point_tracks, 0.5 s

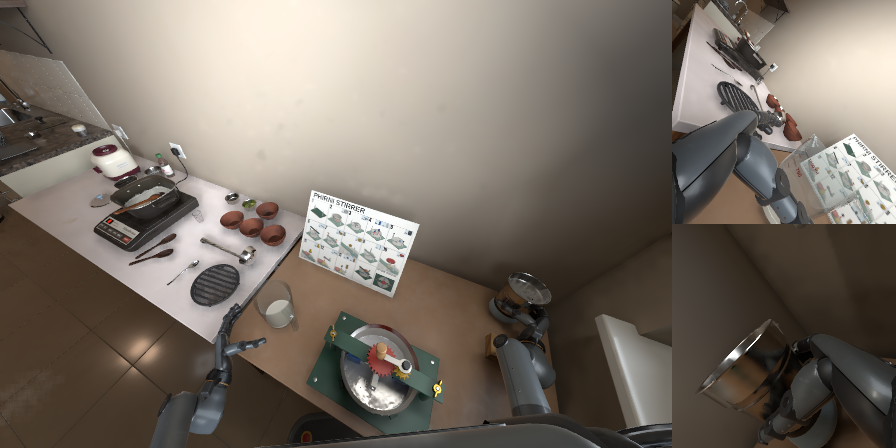R 602 260 747, -7 -52 85, 100 -2 7, 89, tips 15 -10 122, 28 96 125, 6 93 125, -17 92 121. L -265 305 692, 68 -50 54, 73 48 -49, 96, tips 17 26 116, 30 -119 116, 6 -120 117, -19 -119 114. Base. Head -4 46. Camera 806, 0 -69 -72
0: (546.9, 334.8, 0.644)
1: (500.0, 301.6, 0.743)
2: (530.7, 300.2, 0.750)
3: (0.015, -0.010, 0.122)
4: (0.028, 0.096, 0.125)
5: (0.006, 0.093, 0.125)
6: (-0.017, 0.092, 0.121)
10: (211.3, 353.3, 0.628)
11: (259.9, 335.3, 0.664)
12: (239.3, 309.3, 0.720)
13: (0.017, 0.026, 0.116)
14: (0.030, -0.119, 0.116)
15: (0.006, -0.120, 0.117)
16: (-0.019, -0.119, 0.114)
base: (0.000, 0.000, 0.000)
head: (-0.072, 0.802)

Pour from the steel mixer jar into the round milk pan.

0: (547.3, 335.2, 0.643)
1: (502.4, 301.8, 0.743)
2: (528.9, 300.6, 0.749)
3: (0.018, 0.021, 0.127)
4: (0.027, 0.078, 0.126)
5: (0.006, 0.074, 0.123)
6: (-0.017, 0.088, 0.121)
10: (211.2, 353.6, 0.628)
11: (259.9, 335.6, 0.664)
12: (239.3, 309.6, 0.720)
14: (0.031, -0.118, 0.117)
16: (-0.020, -0.119, 0.114)
